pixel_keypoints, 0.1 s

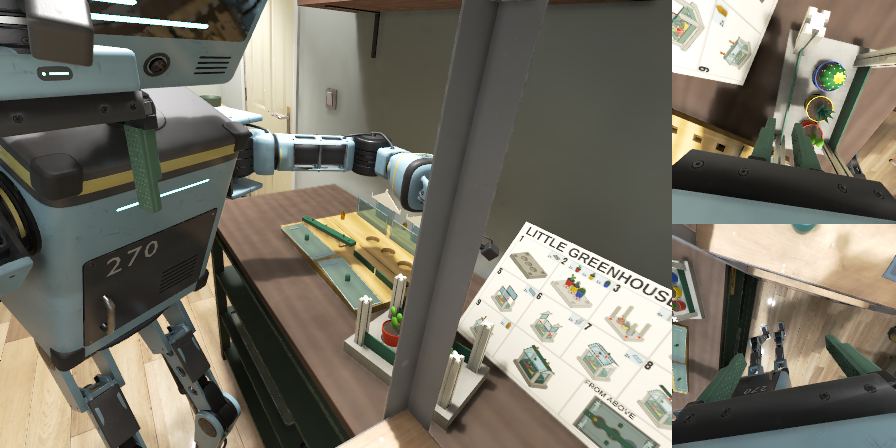R -198 -3 278, -7 89 44, -50 35 -79, 110. L 209 148 767, -4 90 42, -72 27 -64, 24. Base. Camera 600, 7 -89 -44

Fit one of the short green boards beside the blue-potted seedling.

R194233502 L596495536582575533594565531 B500500500
